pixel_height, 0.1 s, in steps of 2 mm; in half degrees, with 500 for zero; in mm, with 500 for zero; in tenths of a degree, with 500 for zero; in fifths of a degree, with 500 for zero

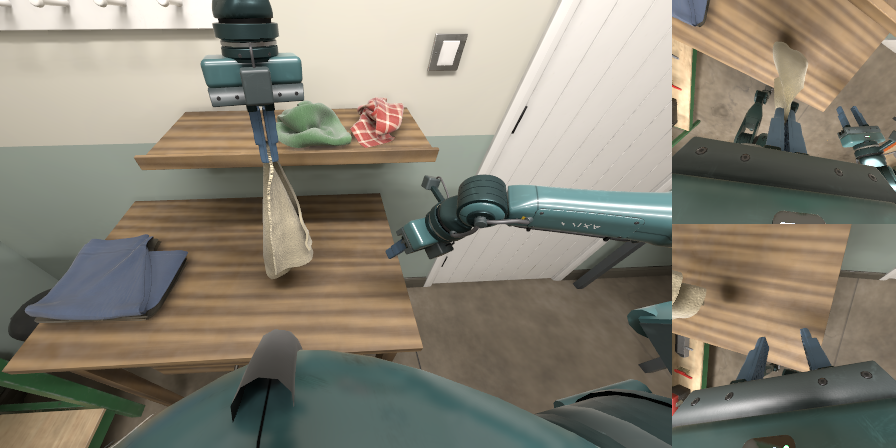R 142 424 336, -33 90 29, 88 19 44, 46. L -101 192 337, -1 100 -9, 96 3 28, 3. Base. Head -12 46. Camera 1403, 0 72 70, 100 0 0

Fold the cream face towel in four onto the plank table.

R398249490511487508500 L267151606502485500498 B500500500
